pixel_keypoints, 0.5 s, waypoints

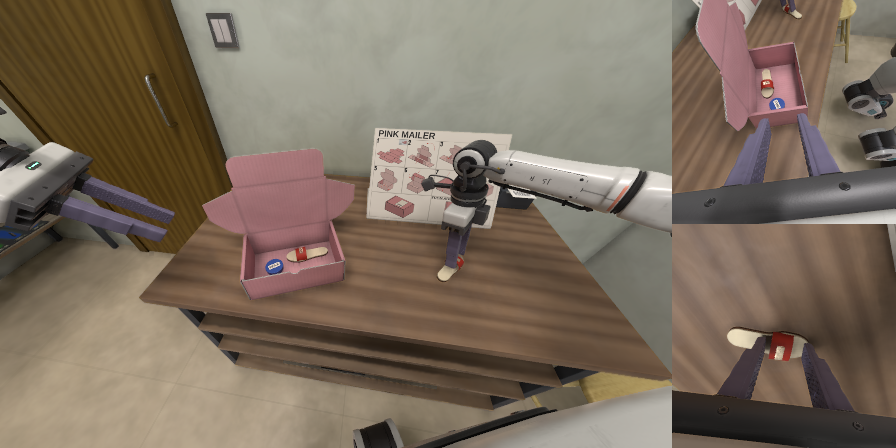R 312 84 584, 15 82 56, 68 -49 54, 49. L -307 1 393, 69 41 60, 23 66 -71, 36. Base. Head -14 43. Camera 1166, 0 -73 -68

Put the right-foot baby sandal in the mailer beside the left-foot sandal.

R625490501612557505622537498 L229448501 B500500500 E501500
